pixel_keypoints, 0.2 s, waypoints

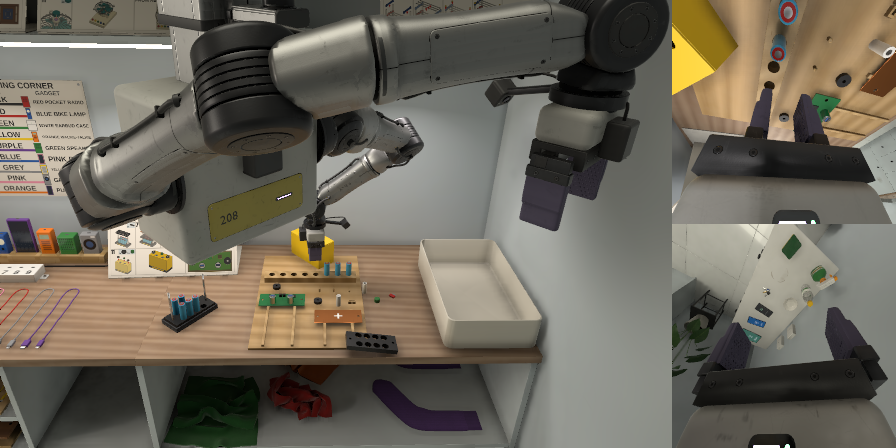R 242 -27 531, -2 88 47, 69 -33 64, 94. L -68 95 1578, -2 88 47, 13 47 -87, 29. Base. Camera 944, 2 -88 -47

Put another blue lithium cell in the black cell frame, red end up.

R752291500 L489493512489549512488537512 B500500500
